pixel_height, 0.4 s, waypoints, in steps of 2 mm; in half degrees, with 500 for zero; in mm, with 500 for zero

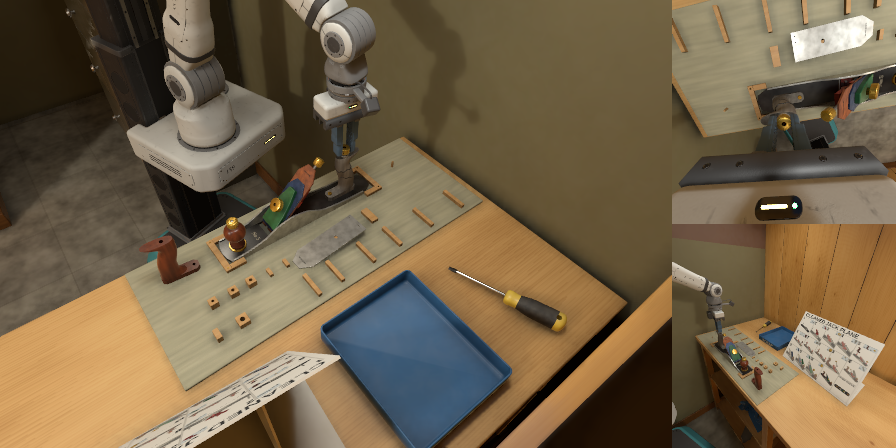R 21 558 691, 0 100 0, -86 0 -52, 19. Camera 1510, 1 75 66, 100 -1 0

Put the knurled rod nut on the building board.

R343144478500484500494
